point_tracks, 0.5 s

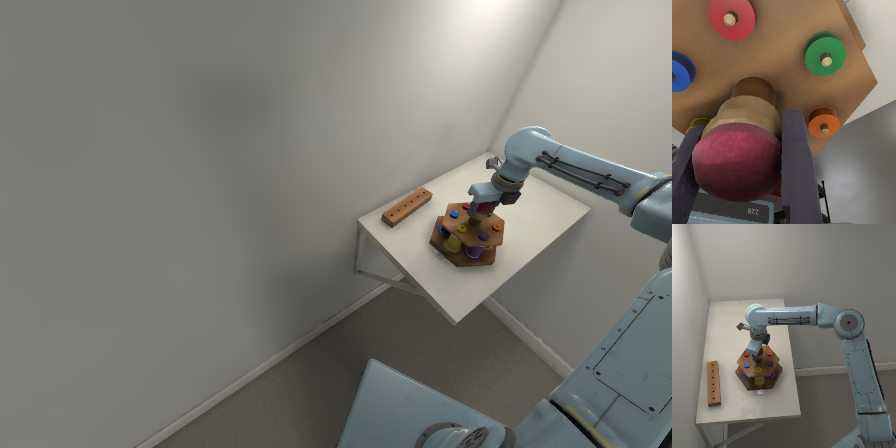R 421 -42 711, 0 64 77, 99 -13 10, 46. Base. Camera 656, 0 -65 -76
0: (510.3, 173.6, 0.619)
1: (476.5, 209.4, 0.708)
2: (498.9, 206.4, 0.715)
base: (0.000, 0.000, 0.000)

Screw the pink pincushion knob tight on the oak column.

0: (511.6, 179.7, 0.604)
1: (478.1, 207.6, 0.711)
2: (498.9, 221.1, 0.679)
